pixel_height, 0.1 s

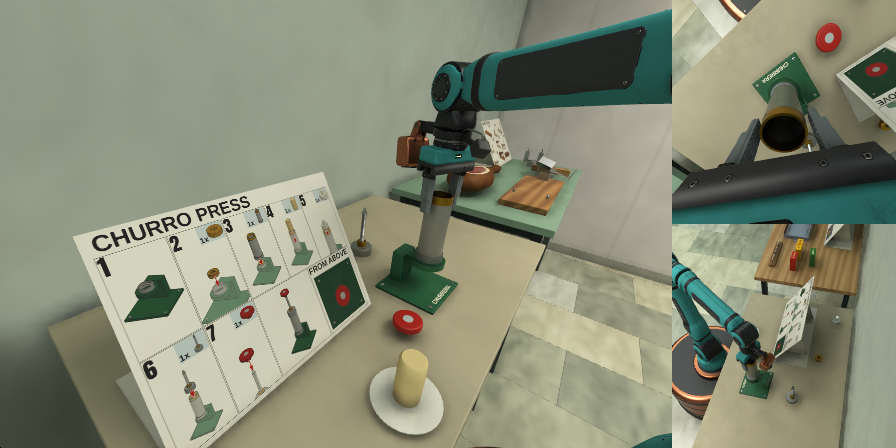R 227 221 610, 1 100 0, -88 1 -48, 64. Base. Camera 435, 2 41 91, 100 -5 0

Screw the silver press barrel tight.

R438204214499428501500
